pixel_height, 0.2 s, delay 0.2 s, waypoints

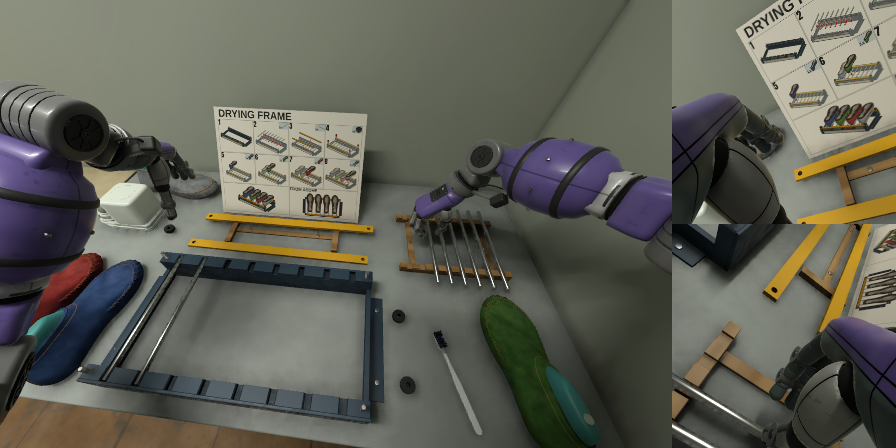R 245 485 401, 23 97 -2, -97 23 10, 20, tips 15 29 125, 23 64 125, 6 64 125, -10 40 66. L -310 321 368, 0 100 0, 13 0 -99, 96, tips 15 12 123, 21 -106 124, 4 -106 125, -12 -107 122. Base. Head -7 49. Camera 551, 0 75 66, 100 0 0

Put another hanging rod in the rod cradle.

R433230065499500498499t500500500i500500500m500500500r500500500 L179192230500500500500 B500500500
